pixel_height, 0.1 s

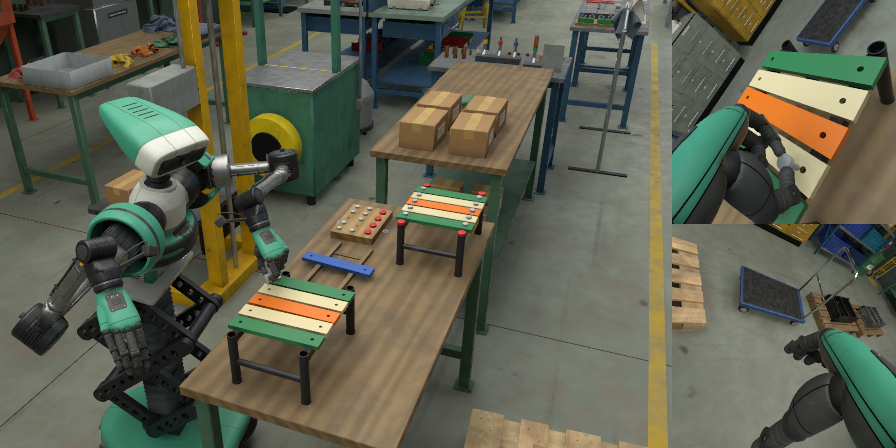R -432 873 1063, 0 100 1, 52 0 -85, 96, tips 15 -12 123, 21 106 124, 4 106 125, -13 107 122, -28 104 102. L -198 982 1488, 0 100 0, -60 0 80, 5, tips 18 -32 106, 18 -60 108, 7 -45 63, -10 -43 56, -22 -42 51. Base. Camera 1179, -1 48 88, 100 2 0

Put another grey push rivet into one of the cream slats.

R134349305 L269279190497500501495t499495498i501507497m500500500r500500500l500500500 B500500500
